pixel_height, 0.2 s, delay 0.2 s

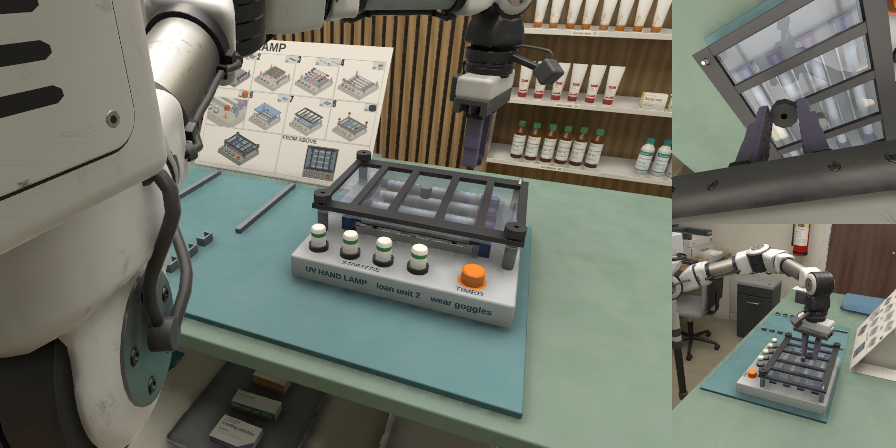R 210 236 653, 0 100 0, -56 0 -83, 27. Base. Camera 394, 0 48 88, 100 -1 0

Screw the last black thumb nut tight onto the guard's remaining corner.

R520152152500436499493 B500500500
